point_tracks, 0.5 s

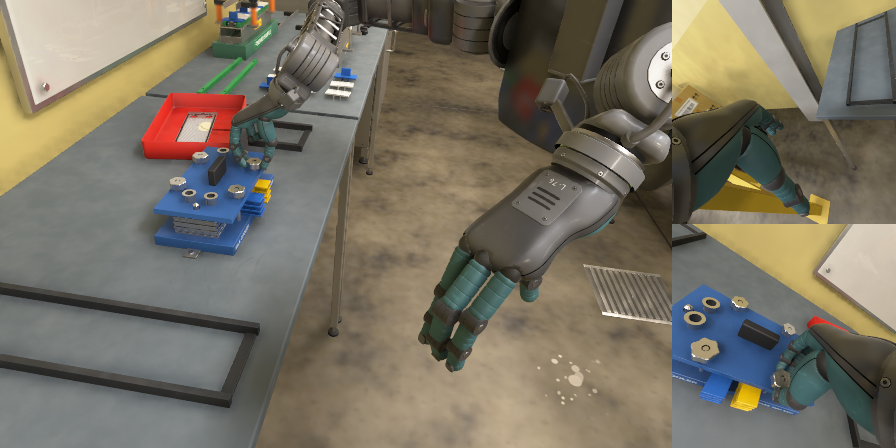R -153 -118 961, -4 84 55, -94 -21 26, 21, tips 14 28 124, 24 65 125, 6 64 124, -11 43 56. L 130 77 444, -5 83 56, 85 -26 46, 96, tips 15 12 123, 21 -106 124, 4 -106 125, -12 -107 122. Base. Camera 533, 5 -83 -56
0: (250.7, 98.9, 0.895)
1: (263.6, 162.5, 0.956)
2: (244.0, 158.5, 0.966)
3: (0.014, 0.028, 0.124)
4: (0.024, 0.065, 0.125)
5: (0.006, 0.064, 0.124)
6: (-0.011, 0.043, 0.056)
10: (518.8, 192.8, 0.377)
11: (528.3, 289.9, 0.471)
12: (433.3, 335.2, 0.417)
13: (0.015, 0.012, 0.123)
14: (0.021, -0.106, 0.124)
15: (0.004, -0.106, 0.125)
16: (-0.012, -0.107, 0.122)
base: (0.000, 0.000, 0.000)

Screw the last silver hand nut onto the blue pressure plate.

0: (250.0, 99.2, 0.894)
1: (257.4, 163.3, 0.952)
2: (249.6, 157.4, 0.971)
3: (0.013, 0.027, 0.124)
4: (0.023, 0.066, 0.125)
5: (0.006, 0.066, 0.125)
10: (518.6, 192.1, 0.376)
11: (527.9, 289.4, 0.470)
12: (432.9, 334.7, 0.416)
